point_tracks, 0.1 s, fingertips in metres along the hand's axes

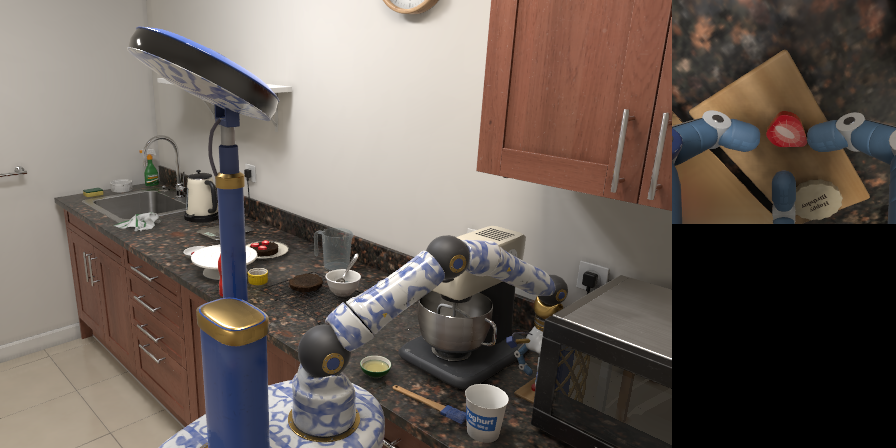R 522 400 1492, -2 95 30, 33 -28 90, 37, tips 0 -27 133, 23 13 133, -23 13 133. Base. Camera 871, 1 -95 -31
0: (543.7, 336.6, 1.455)
1: (537.4, 384.0, 1.466)
2: (537.8, 372.4, 1.517)
3 thumb: (0.000, -0.027, 0.133)
4 index: (0.023, 0.013, 0.133)
5 middle: (-0.023, 0.013, 0.133)
base: (0.000, 0.000, 0.000)

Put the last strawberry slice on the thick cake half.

0: (544.0, 341.8, 1.462)
1: (537.5, 388.9, 1.474)
2: (538.3, 377.4, 1.524)
3 thumb: (0.000, -0.026, 0.132)
4 index: (0.023, 0.013, 0.132)
